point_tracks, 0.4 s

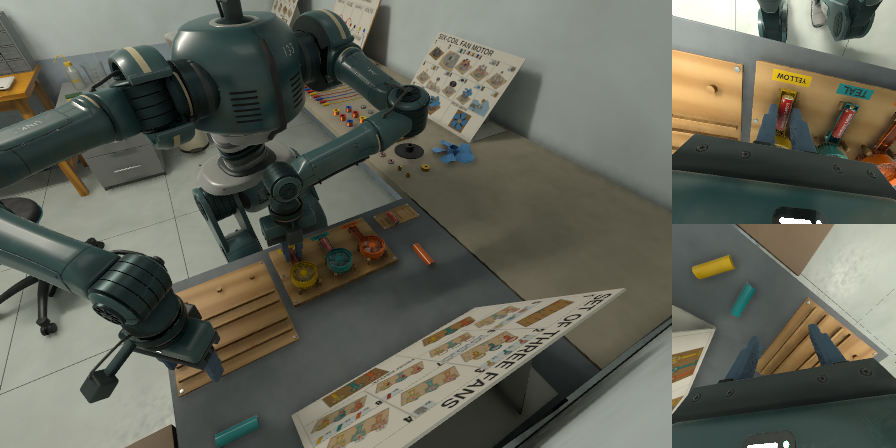R -221 222 495, 2 72 69, -97 -15 19, 67. L -101 70 748, 0 72 69, 90 -31 32, 18. Base. Camera 592, -2 -72 -69
0: (162.9, 327.3, 0.412)
1: (218.2, 372.3, 0.487)
2: (168.8, 359.1, 0.503)
10: (286.3, 215.2, 0.664)
11: (299.5, 250.1, 0.754)
12: (284.2, 255.6, 0.742)
base: (0.000, 0.000, 0.000)

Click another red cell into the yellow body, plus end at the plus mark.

0: (163.0, 327.2, 0.412)
1: (218.3, 372.2, 0.487)
2: (168.9, 359.0, 0.503)
10: (286.0, 212.6, 0.659)
11: (299.4, 248.0, 0.748)
12: (284.0, 253.6, 0.736)
